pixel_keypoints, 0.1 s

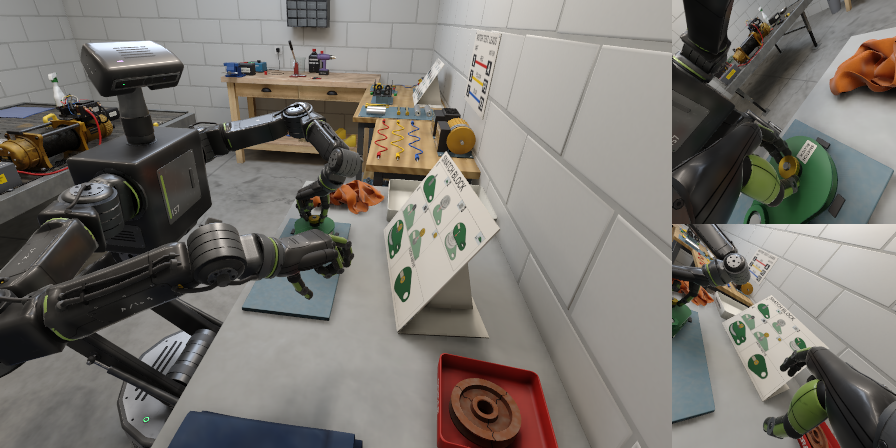R -19 91 628, 35 65 67, 71 -65 25, 70, tips 15 5 125, 24 89 125, 6 89 125, -10 40 66, -21 39 59. L -63 -19 1041, -2 87 50, 84 28 -46, 27, tips 19 -26 124, 24 -69 125, 5 -67 125, -10 -43 56, -22 -42 51. Base. Camera 575, 2 -87 -50

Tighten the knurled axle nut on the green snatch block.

R459511500469604499507548501t500500500i500500500m500500500r500500500l500500500 L477432501485493499470485503t499505500i500494500m500494500r500501500l501501501 B500500500
